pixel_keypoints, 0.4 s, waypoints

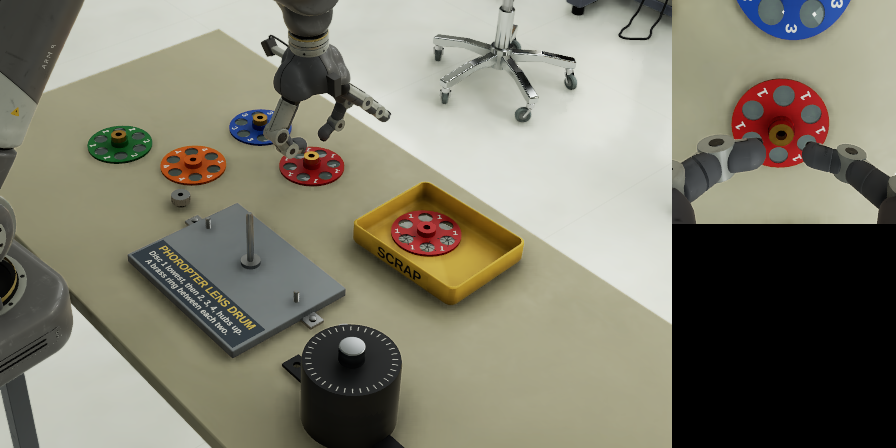R -37 -127 1762, 1 76 65, 76 -43 49, 28, tips 0 -27 158, 30 125 157, 0 25 160, -30 125 157. Camera 1043, 3 -78 -62

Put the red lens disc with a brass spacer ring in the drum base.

R473307511463411510488391511t500500500i500500500m500500500r500500500
